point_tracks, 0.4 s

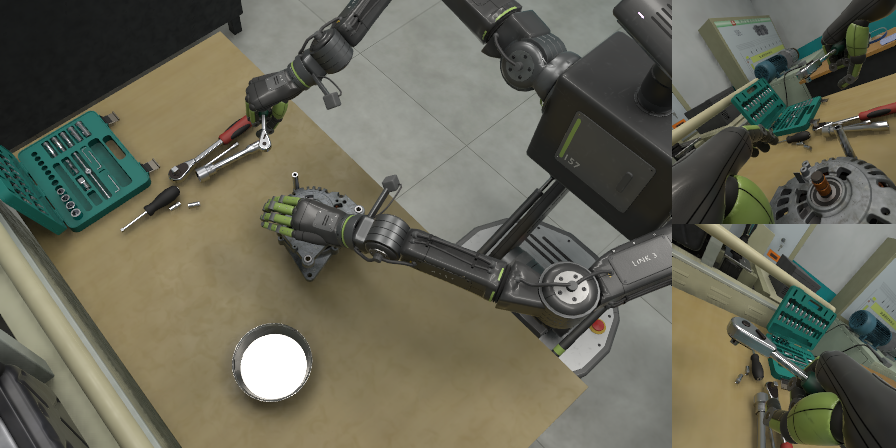R -154 -192 1301, -27 56 79, -93 8 -37, 0, tips 29 51 118, 20 40 62, 5 41 64, -10 37 58, -21 32 53. L -64 -6 1233, -33 14 93, 87 42 25, 96, tips 15 23 117, 21 -117 117, 4 -117 118, -13 -118 115, -29 -115 94. Camera 1968, -1 -47 -88
0: (270.2, 85.2, 1.207)
1: (263.7, 128.1, 1.305)
2: (254.1, 128.3, 1.297)
3: (0.029, 0.051, 0.118)
4: (0.020, 0.040, 0.062)
5: (0.005, 0.041, 0.064)
6: (-0.010, 0.037, 0.058)
7: (-0.021, 0.032, 0.053)
10: (320.9, 209.8, 1.122)
11: (327.9, 232.6, 1.248)
12: (274.3, 207.2, 1.219)
13: (0.015, 0.023, 0.117)
14: (0.021, -0.117, 0.117)
15: (0.004, -0.117, 0.118)
16: (-0.013, -0.118, 0.115)
17: (-0.029, -0.115, 0.094)

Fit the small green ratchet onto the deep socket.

0: (270.1, 85.0, 1.207)
1: (263.6, 128.0, 1.305)
2: (254.1, 128.2, 1.297)
3: (0.029, 0.052, 0.118)
4: (0.020, 0.039, 0.063)
5: (0.006, 0.041, 0.064)
6: (-0.011, 0.040, 0.056)
7: (-0.019, 0.031, 0.053)
10: (323.7, 209.5, 1.123)
11: (332.7, 228.7, 1.251)
12: (277.3, 208.5, 1.222)
13: (0.015, 0.024, 0.117)
14: (0.021, -0.116, 0.117)
16: (-0.013, -0.119, 0.114)
